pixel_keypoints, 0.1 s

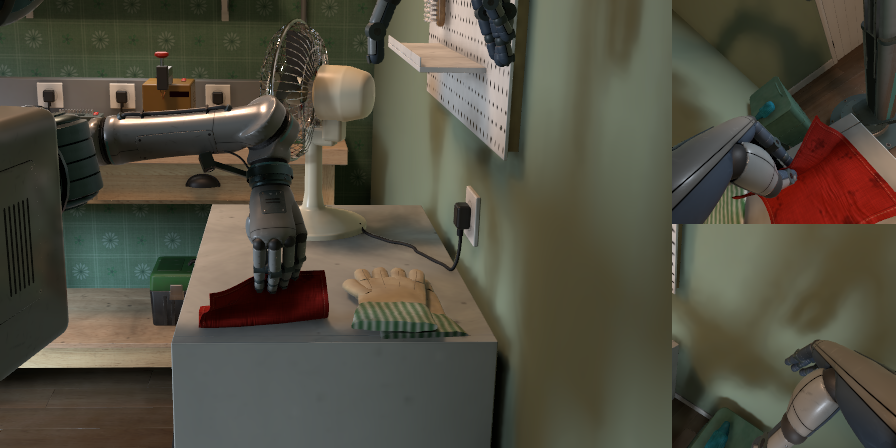R 95 -160 855, -2 96 27, 100 0 5, 93, tips 15 -10 122, 21 103 119, 4 105 123, -13 105 119, -28 101 98. L -101 83 1301, -4 91 41, -19 -41 89, 0, tips 15 -39 124, 22 -51 120, 4 -50 124, -13 -48 119, -27 -50 106. Camera 501, 2 -96 -27

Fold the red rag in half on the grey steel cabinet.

R607093500 L426461524426579512428586511t502485492i499509497m501506496r500500500l500499501
